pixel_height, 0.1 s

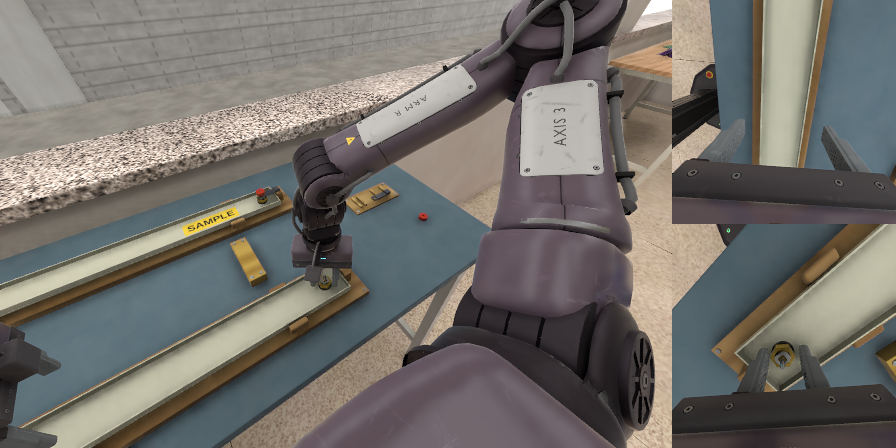R -25 492 325, 0 100 -1, -100 0 2, 36. L -379 411 85, 0 100 0, -56 0 83, 92. Base. Camera 525, 0 70 71, 100 0 0

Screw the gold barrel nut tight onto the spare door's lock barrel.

R323279032501445500500 L043401113 B500500500
